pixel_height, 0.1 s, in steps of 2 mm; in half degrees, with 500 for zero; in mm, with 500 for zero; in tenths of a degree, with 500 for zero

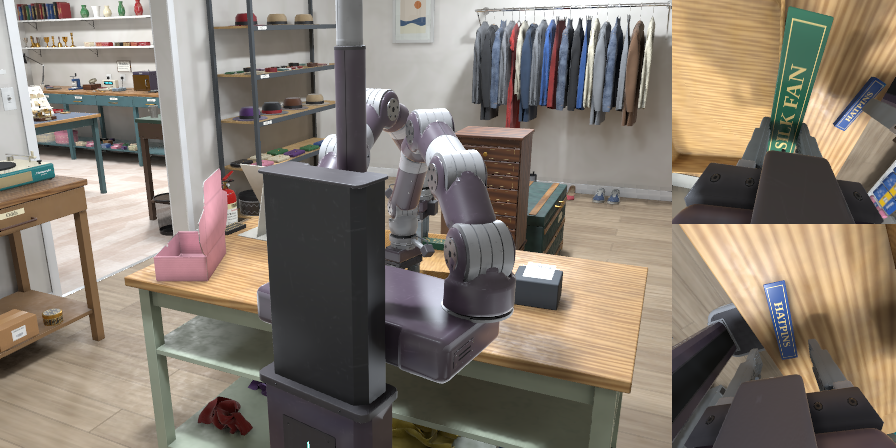R 155 643 1490, 1 100 -1, 69 0 72, 67. L 220 570 1677, 1 100 0, -45 0 -89, 38. Base. Camera 1514, -1 30 96, 100 2 0

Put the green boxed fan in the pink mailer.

R402302419501499501500 L419239472500500500490 B500500500
